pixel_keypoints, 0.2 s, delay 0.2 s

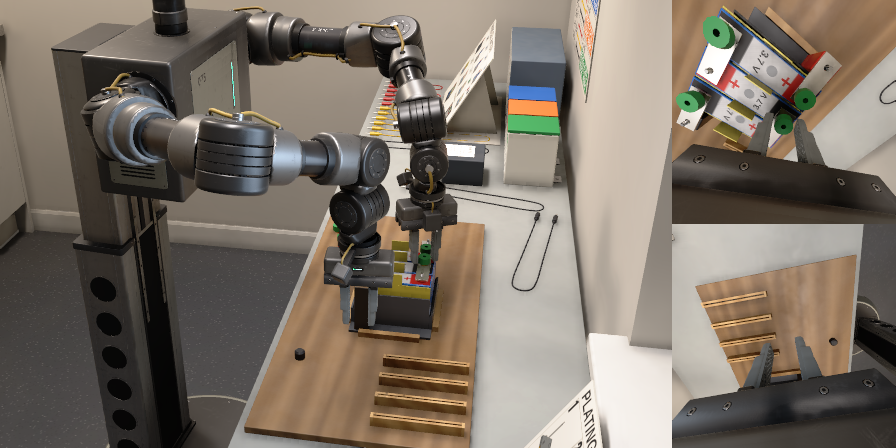R 39 155 1437, 1 88 47, -99 -5 11, 31. L 175 62 1695, 1 88 47, 97 -11 19, 31. Base. Camera 1009, -1 -88 -48

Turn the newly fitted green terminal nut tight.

R522544500 L588465499591541503582550496 B500500500
